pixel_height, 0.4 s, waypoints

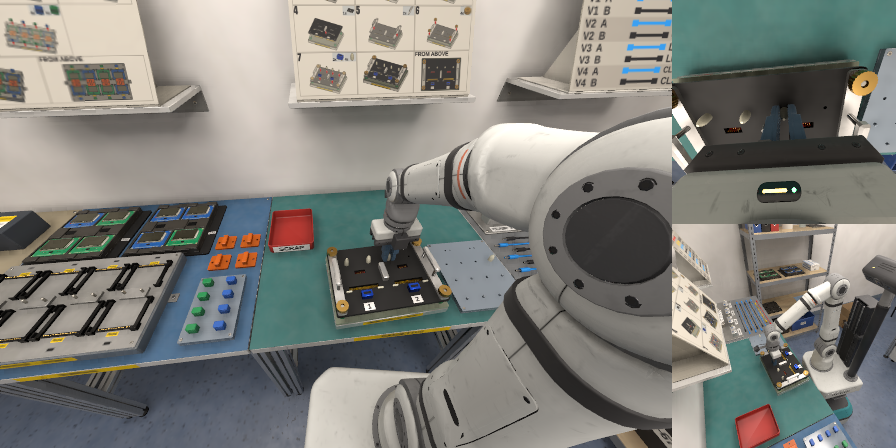R 143 477 385, 0 100 1, 99 0 16, 11. Base. Camera 548, 0 68 73, 100 0 0

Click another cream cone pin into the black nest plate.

R388255071500500500515 B500500500
